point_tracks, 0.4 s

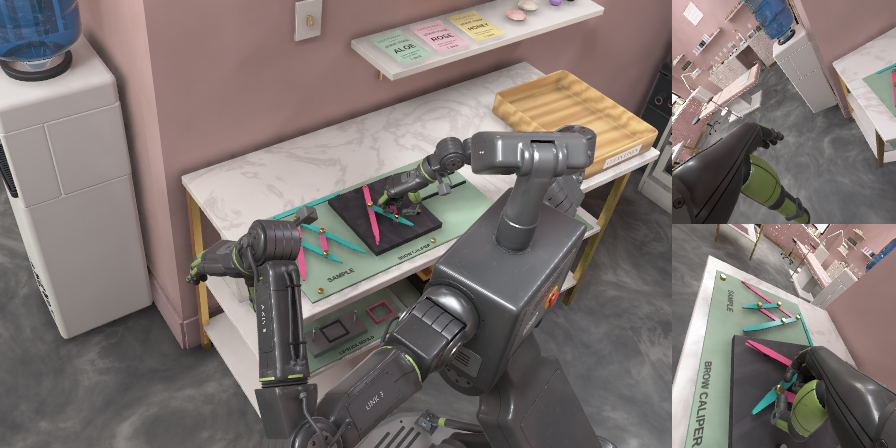R 158 -25 1835, -7 71 70, -100 -7 -2, 8, tips 18 31 106, 18 64 107, 6 43 74, -10 40 66, -21 39 59. L -176 111 1219, -7 72 69, 78 47 -41, 96, tips 15 12 123, 21 -106 124, 4 -106 125, -13 -107 122, -28 -104 102. Base. Camera 1289, 7 -72 -69
0: (402.6, 177.7, 1.752)
1: (401.8, 213.6, 1.835)
2: (391.0, 212.8, 1.835)
3: (0.018, 0.031, 0.106)
4: (0.018, 0.064, 0.107)
5: (0.006, 0.043, 0.074)
6: (-0.010, 0.040, 0.066)
7: (-0.021, 0.039, 0.059)
10: (229.2, 238.4, 1.136)
11: (256.7, 305.6, 1.195)
12: (207.6, 271.2, 1.243)
13: (0.015, 0.012, 0.123)
14: (0.021, -0.106, 0.124)
15: (0.004, -0.106, 0.125)
16: (-0.013, -0.107, 0.122)
17: (-0.028, -0.104, 0.102)
base: (0.000, 0.000, 0.000)

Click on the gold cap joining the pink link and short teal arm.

0: (402.2, 177.6, 1.751)
1: (399.9, 213.4, 1.835)
2: (392.1, 212.8, 1.835)
3: (0.018, 0.036, 0.106)
4: (0.019, 0.055, 0.108)
10: (229.2, 238.3, 1.136)
11: (256.8, 305.6, 1.195)
12: (207.6, 271.2, 1.243)
